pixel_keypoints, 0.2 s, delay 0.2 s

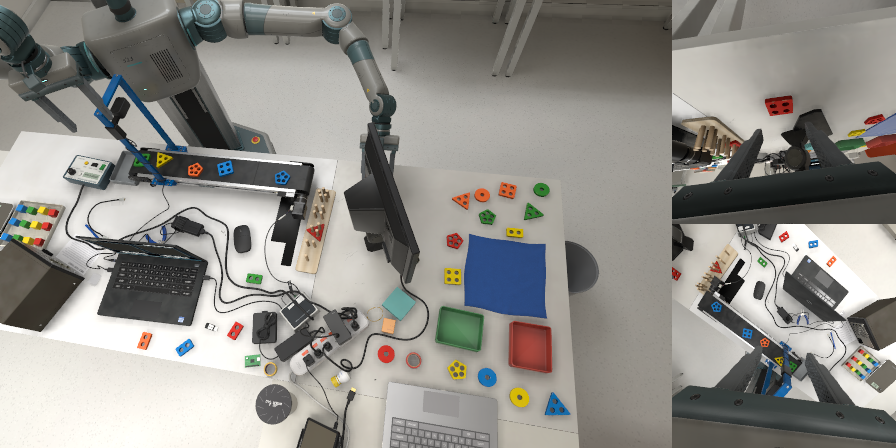R -607 -257 969, 9 41 91, -93 36 -7, 80. L 140 -142 1370, -5 95 32, 98 10 -14, 78. Base. Camera 1265, -9 -41 -91

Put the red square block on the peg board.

R219290500274333500235354500 L542390505553443504525439504 B500500500
